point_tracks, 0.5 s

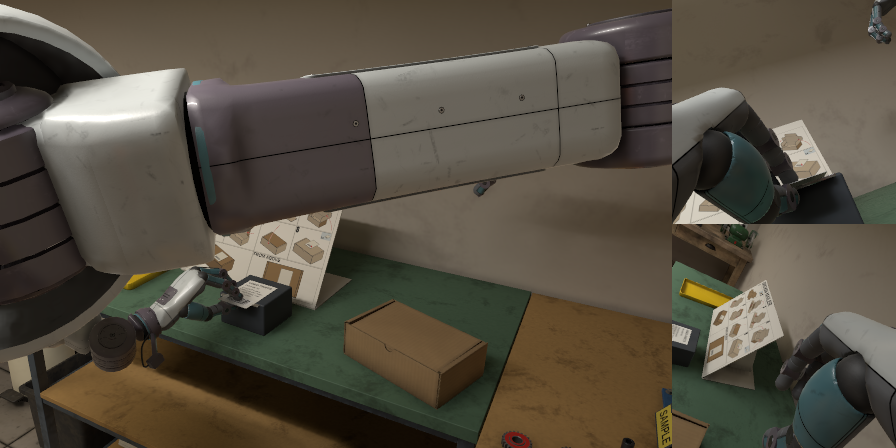R 246 -86 1017, -18 84 51, -60 -51 62, 43, tips 21 26 153, 30 90 155, 6 90 155. L -219 155 1154, 70 18 69, -23 97 -3, 0, tips 22 -45 153, 29 -62 153, 5 -66 154. Base. Camera 1470, 3 -94 -34
0: (487.2, 116.9, 0.956)
1: (479.2, 185.1, 0.997)
2: (453.8, 169.6, 1.037)
3: (0.021, 0.026, 0.153)
4: (0.030, 0.090, 0.155)
5: (0.006, 0.090, 0.155)
10: (181.2, 290.7, 1.071)
11: (230.8, 300.8, 1.153)
12: (233.0, 291.6, 1.154)
13: (0.022, -0.045, 0.153)
14: (0.029, -0.062, 0.153)
15: (0.005, -0.066, 0.154)
base: (0.000, 0.000, 0.000)

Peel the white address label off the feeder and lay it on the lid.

0: (497.2, 166.7, 0.933)
1: (484.0, 231.3, 0.982)
2: (465.6, 217.6, 1.012)
3: (0.022, 0.038, 0.152)
4: (0.030, 0.080, 0.153)
5: (0.006, 0.083, 0.154)
10: (169.8, 284.7, 1.038)
11: (221.6, 295.4, 1.121)
12: (223.8, 286.0, 1.122)
13: (0.023, -0.056, 0.149)
14: (0.029, -0.058, 0.151)
15: (0.006, -0.062, 0.152)
